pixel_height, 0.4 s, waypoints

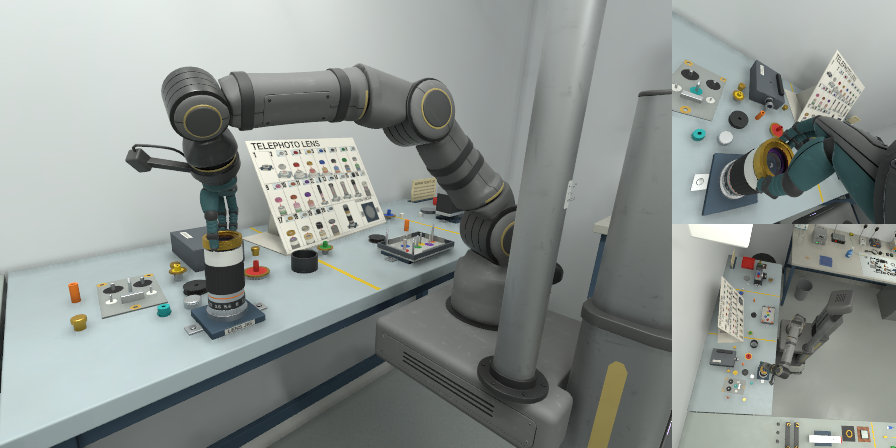R -173 172 531, -1 100 0, -2 0 100, 51, tips 15 8 105, 21 71 106, 6 71 105. Base. Camera 314, 0 27 96, 100 -2 0

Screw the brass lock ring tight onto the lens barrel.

R222235142500491500501t500499500i500501500m500501500 B500500500
